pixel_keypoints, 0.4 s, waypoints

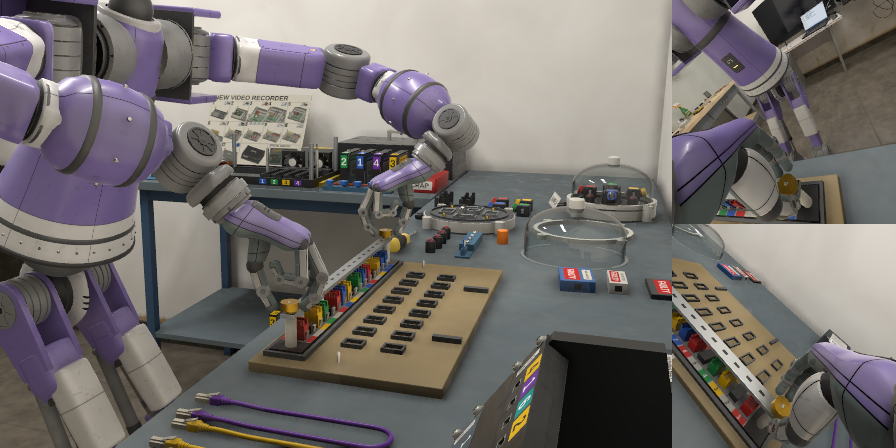R -62 98 965, 9 98 20, 99 -7 -7, 29, tips 15 25 124, 23 69 125, 7 69 125, -10 40 66. L 92 9 1378, -9 97 20, 99 6 14, 29, tips 15 -25 124, 23 -69 126, 6 -69 125, -10 -40 66. Base. Camera 384, 0 -98 -21

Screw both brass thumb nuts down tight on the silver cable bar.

R442477492436617488467606509t500500500i500500500m500500499r499501500 L554408503560505507536505492t500500500i500501500m500499500r500500500 B500500500
